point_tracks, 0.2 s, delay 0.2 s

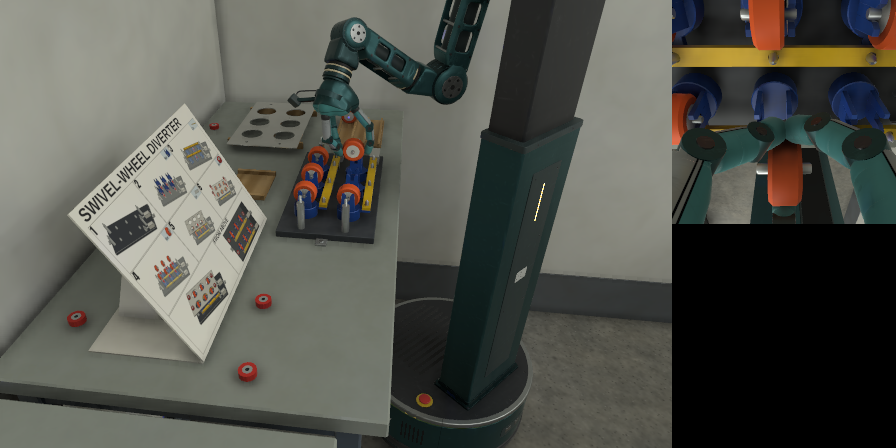R 12 -170 1177, 11 83 54, 60 -49 63, 33, tips 0 -7 152, 8 4 152, -51 29 154. Base. Camera 632, 1 -84 -55
0: (334.3, 96.7, 1.112)
1: (333.1, 152.5, 1.161)
2: (346.9, 143.3, 1.194)
3: (0.000, -0.007, 0.152)
4: (0.008, 0.004, 0.152)
5: (-0.051, 0.029, 0.154)
base: (0.000, 0.000, 0.000)

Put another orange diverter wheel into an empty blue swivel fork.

0: (333.8, 105.6, 1.115)
1: (335.0, 159.7, 1.167)
2: (344.9, 152.9, 1.191)
3: (0.000, -0.002, 0.149)
4: (0.005, 0.003, 0.151)
5: (-0.044, 0.025, 0.154)
